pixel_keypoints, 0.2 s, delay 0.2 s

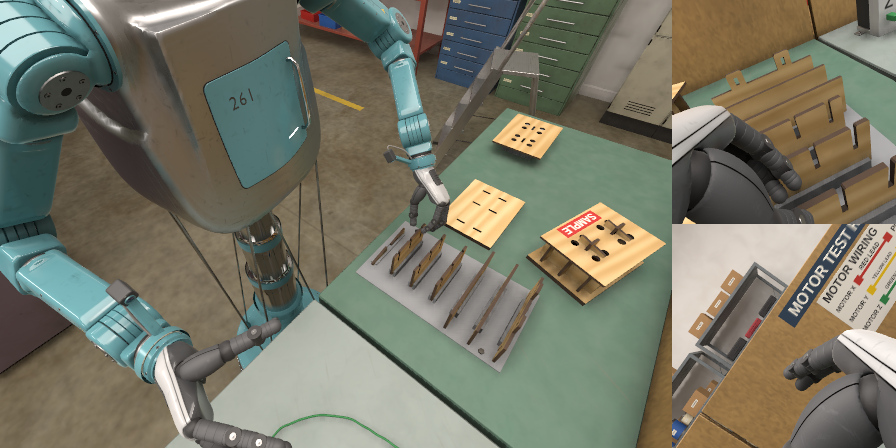R -66 164 339, 97 -23 -4, 15 76 -63, 96, tips 15 -12 123, 21 106 124, 4 106 125. L 206 1 801, -24 83 50, -75 -48 45, 17, tips 15 -31 125, 21 -63 125, 4 -63 125. Base. Camera 1587, -2 -67 -74

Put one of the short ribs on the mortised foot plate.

L597450519570507520586520516t500500500i500500500m500500500
